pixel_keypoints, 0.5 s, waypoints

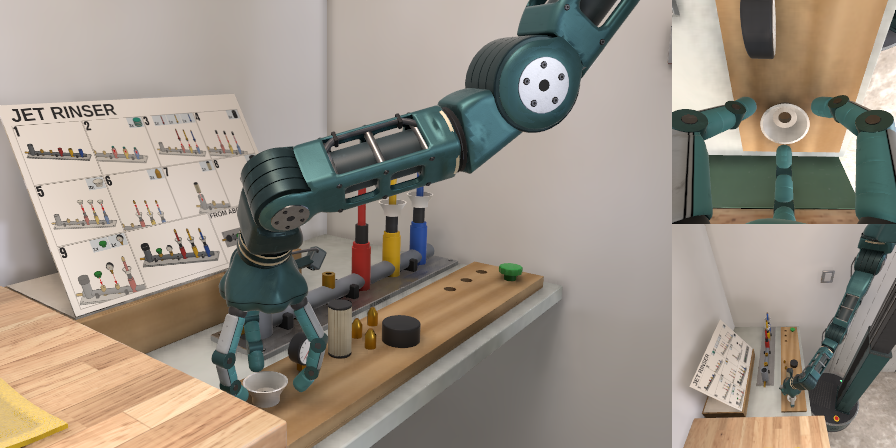R -81 175 734, 0 97 25, 38 23 -90, 64, tips 0 -40 152, 34 20 153, -35 20 153. Base. Camera 382, 0 -97 -25

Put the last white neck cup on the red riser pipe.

R427592504420714506440766501t500500500i500500500m500500500 B500500500
